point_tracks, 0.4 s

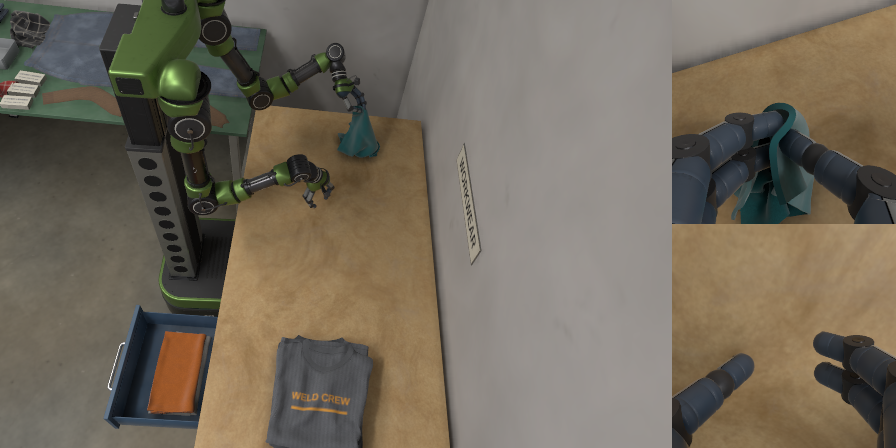R -63 -92 1881, 1 57 82, -85 44 -29, 40, tips 0 -29 145, 12 28 147, -12 28 146. L 99 -467 2022, 59 67 45, -47 74 -48, 0, tips 0 5 142, 12 -9 145, -12 -7 144. Base. Camera 2432, 10 -56 -82
0: (317.2, 178.5, 1.782)
1: (325.1, 195.4, 1.890)
2: (311.5, 202.1, 1.873)
3: (0.000, -0.029, 0.145)
4: (0.012, 0.028, 0.147)
5: (-0.012, 0.028, 0.146)
10: (342.1, 85.2, 1.968)
11: (358.2, 110.1, 2.018)
12: (360.4, 107.0, 2.027)
13: (0.000, 0.005, 0.142)
14: (0.012, -0.009, 0.145)
15: (-0.012, -0.007, 0.144)
base: (0.000, 0.000, 0.000)

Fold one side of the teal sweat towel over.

0: (317.2, 178.4, 1.783)
1: (325.1, 195.4, 1.890)
2: (311.5, 202.0, 1.873)
3: (0.000, -0.030, 0.145)
4: (0.012, 0.028, 0.146)
10: (343.3, 83.1, 1.906)
11: (362.9, 106.5, 1.953)
12: (365.2, 102.8, 1.960)
13: (0.000, -0.014, 0.131)
14: (0.012, 0.007, 0.137)
15: (-0.012, 0.009, 0.137)
